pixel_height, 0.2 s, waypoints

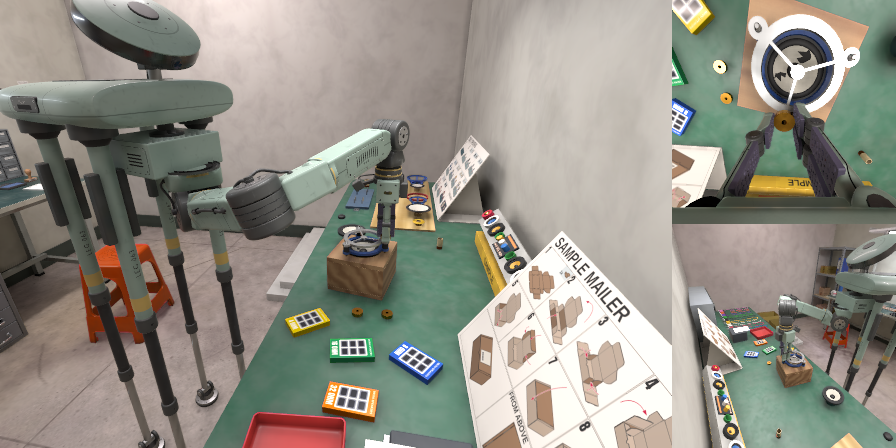R 121 375 809, 0 100 0, 13 0 99, 24. Base. Camera 533, -1 40 92, 100 2 0

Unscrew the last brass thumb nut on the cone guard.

R384232158500445500477
